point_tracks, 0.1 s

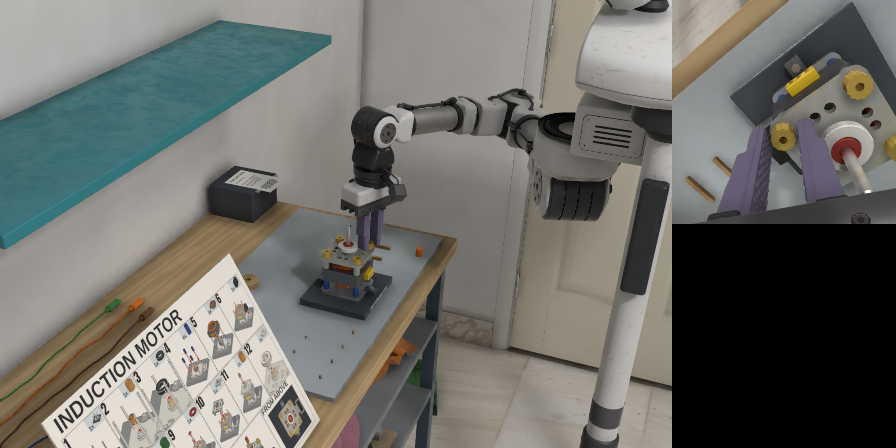R 62 30 1679, -3 89 45, -73 29 -62, 21. Base. Camera 1733, 2 -89 -46
0: (371.0, 180.5, 1.625)
1: (375.9, 236.0, 1.692)
2: (360.4, 242.6, 1.667)
base: (0.000, 0.000, 0.000)

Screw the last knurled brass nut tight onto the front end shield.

0: (371.5, 180.7, 1.625)
1: (371.1, 234.5, 1.697)
2: (365.4, 244.2, 1.662)
